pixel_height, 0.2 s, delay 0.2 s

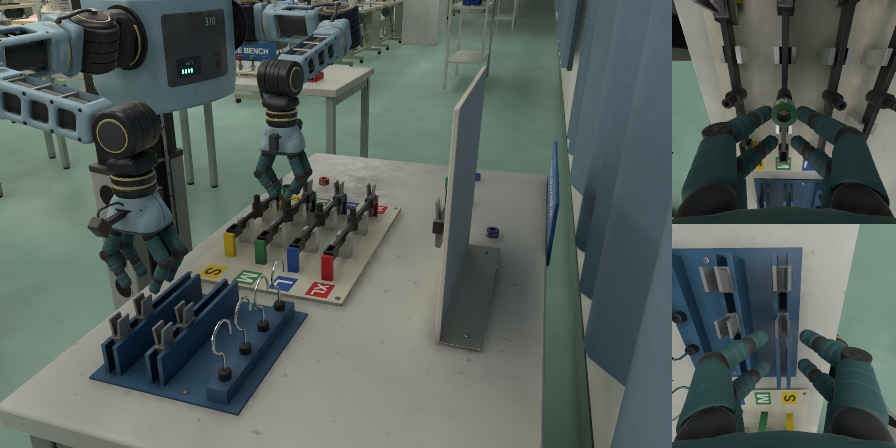R -277 420 764, -1 100 0, -95 -1 32, 32, tips 19 -24 131, 19 24 131, -19 24 131, -19 -24 131. L -104 412 1106, -1 100 0, 95 1 -31, 22, tips 18 19 131, 19 -19 131, -19 -14 130, -19 16 130. Base. Camera 523, 0 40 92, 100 0 0

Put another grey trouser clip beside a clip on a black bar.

R149290079500500499499t500500500i500500500m500500500r500500500 L283194100500501499485t500495499i500506498m500502499r500498499 B500500500
